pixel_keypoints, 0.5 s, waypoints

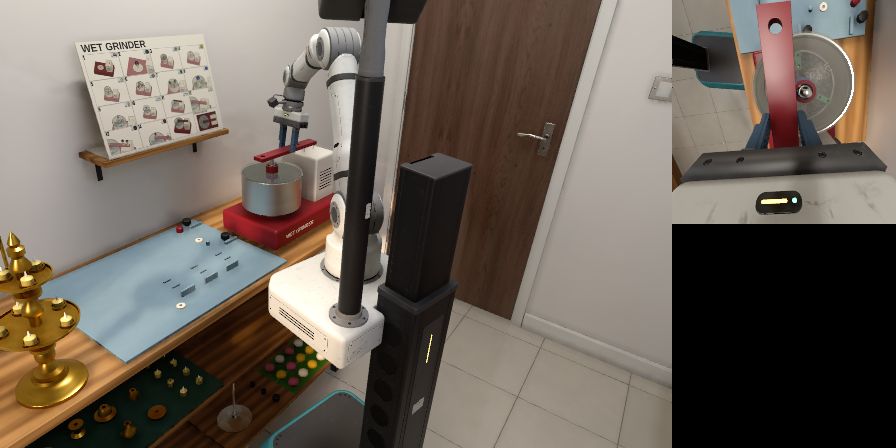R -161 -254 1606, -16 93 33, -80 -31 52, 37. Base. Camera 1611, 6 -89 -46

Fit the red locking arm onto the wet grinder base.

R461320551459373556454371544 B500500500
